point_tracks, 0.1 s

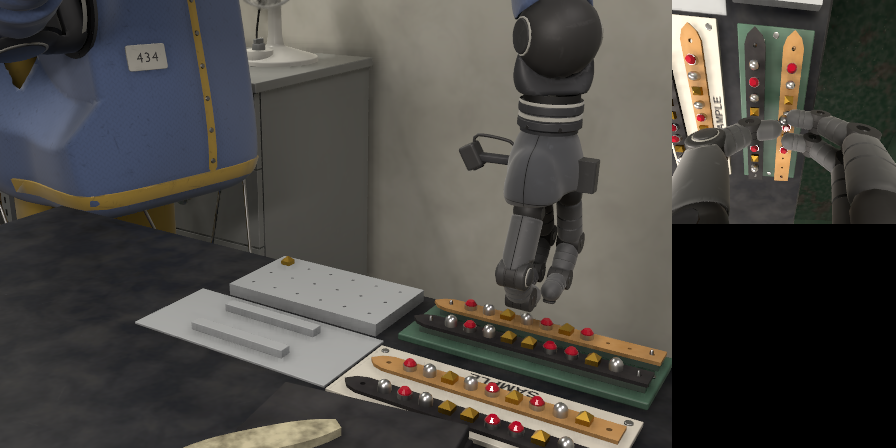R 200 76 843, 0 94 34, 54 -28 80, 2, tips 0 -14 159, 15 12 161, -15 8 159. Base. Camera 396, 0 -95 -32
0: (542.6, 184.9, 0.802)
1: (528.4, 301.7, 0.834)
2: (535.8, 294.1, 0.851)
3: (0.000, -0.014, 0.159)
4: (0.015, 0.012, 0.161)
5: (-0.015, 0.008, 0.159)
base: (0.000, 0.000, 0.000)

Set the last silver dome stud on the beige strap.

0: (591.2, 192.0, 0.781)
1: (576.2, 311.9, 0.812)
2: (583.0, 304.8, 0.828)
3: (0.000, -0.012, 0.157)
4: (0.015, 0.009, 0.159)
